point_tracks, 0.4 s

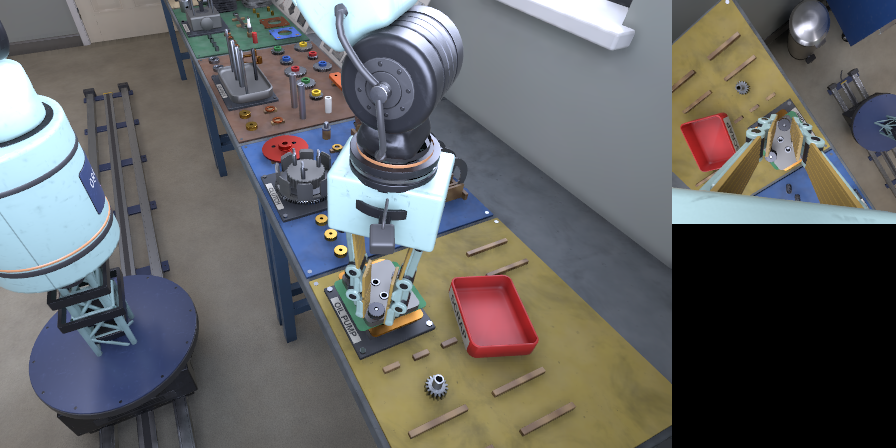R 59 111 602, 0 72 69, -94 -23 24, 28. Camera 584, 0 -72 -69
0: (383.1, 243.0, 0.519)
1: (393.3, 306.4, 0.596)
2: (360.2, 297.2, 0.608)

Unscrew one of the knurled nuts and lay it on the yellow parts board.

0: (382.9, 242.1, 0.520)
1: (390.0, 305.7, 0.597)
2: (363.1, 296.3, 0.608)
